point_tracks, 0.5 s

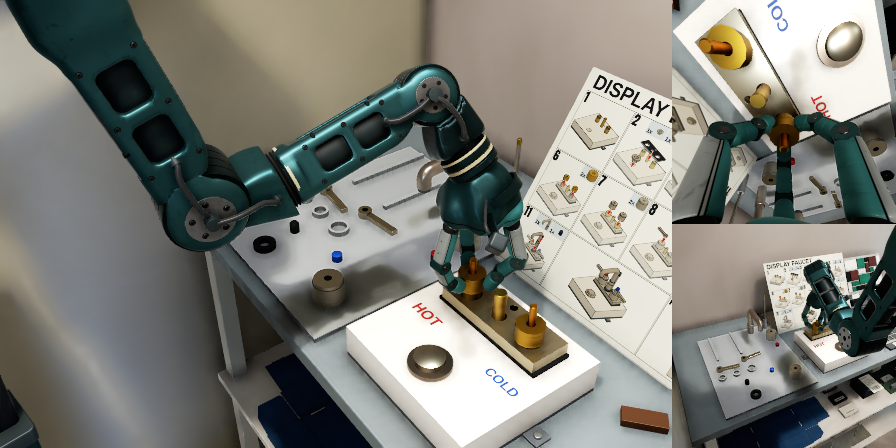R 169 63 914, 5 80 60, -89 -24 39, 27, tips 0 -21 152, 19 11 152, -20 12 152. Base. Camera 693, -4 -80 -59
0: (478.5, 194.0, 0.843)
1: (490.5, 279.2, 0.905)
2: (453.6, 269.0, 0.923)
3: (0.000, -0.021, 0.152)
4: (0.019, 0.011, 0.152)
5: (-0.020, 0.012, 0.152)
base: (0.000, 0.000, 0.000)

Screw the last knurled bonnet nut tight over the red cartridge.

0: (478.1, 197.6, 0.845)
1: (484.4, 280.7, 0.911)
2: (458.9, 273.6, 0.923)
3: (0.000, 0.002, 0.140)
4: (-0.008, -0.003, 0.134)
5: (0.008, -0.005, 0.134)
